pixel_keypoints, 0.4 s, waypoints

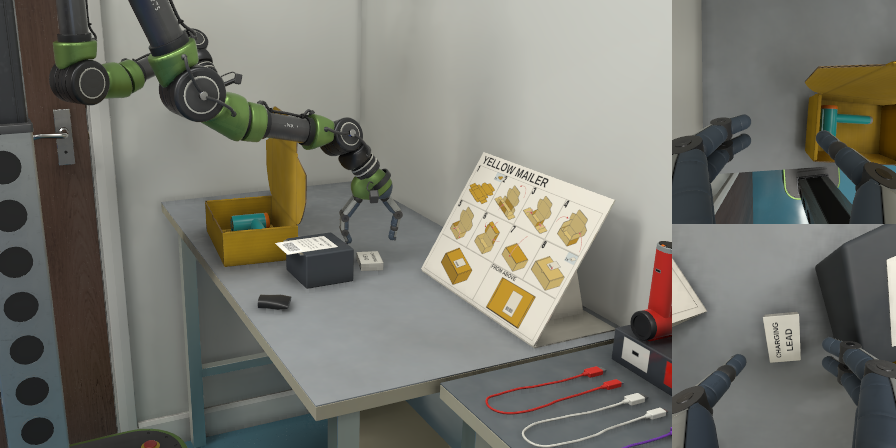R 76 23 1715, -2 93 36, -99 3 -12, 83, tips 0 -51 146, 12 49 147, -12 50 147. L -275 -242 1995, 34 88 34, 30 24 -92, 70, tips 0 44 144, 12 -43 145, -12 -43 145. Base. Camera 1429, 0 -95 -31

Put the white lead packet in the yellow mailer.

R534451504553527503512529504t500504500i500495500m500496500 L376295500397363502391356498t500500500i500500500m500500500 B500500500
